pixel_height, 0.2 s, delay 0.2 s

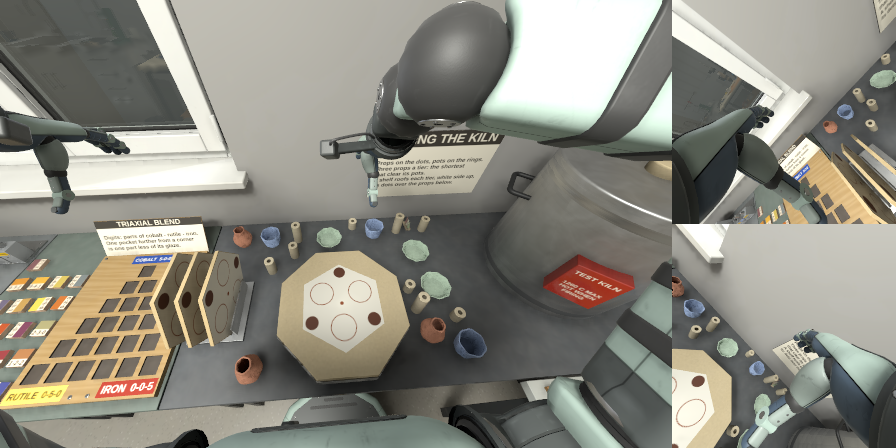R 56 262 334, 0 100 0, -7 0 100, 81, tips 12 -30 90, 18 110 91, 3 110 92, -11 109 89. L -357 214 274, 0 100 0, 7 0 -100, 81, tips 13 31 89, 18 -110 90, 3 -110 91, -11 -111 88. Base. Head -4 49. Camera 698, 0 75 66, 100 0 0

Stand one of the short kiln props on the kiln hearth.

R371186428500495500500t500505503i500493505m500493505r500496504 L114183472500500498500t500494505i500507505m500506505r500507505 B500500500
